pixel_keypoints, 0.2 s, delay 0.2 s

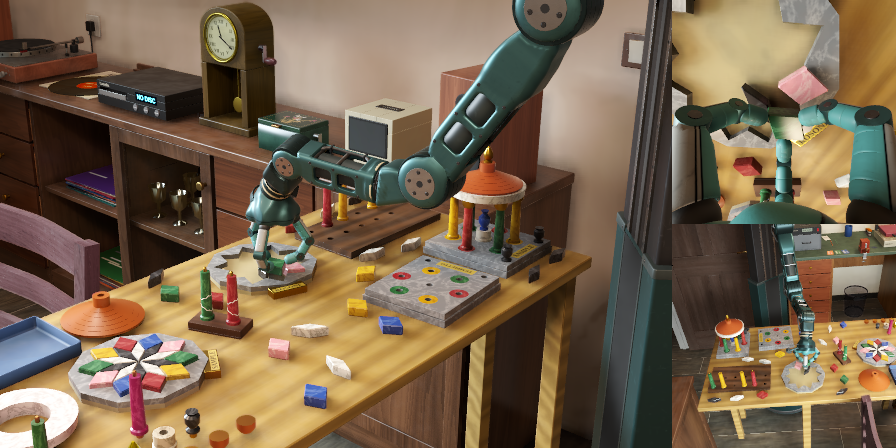R -115 78 1809, 0 93 37, 64 28 -72, 36, tips 0 -28 136, 23 13 136, -22 13 136. Base. Camera 1615, 0 -93 -37

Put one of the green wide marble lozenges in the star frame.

R437481502432564499445575505t500503498i497496498m503497498
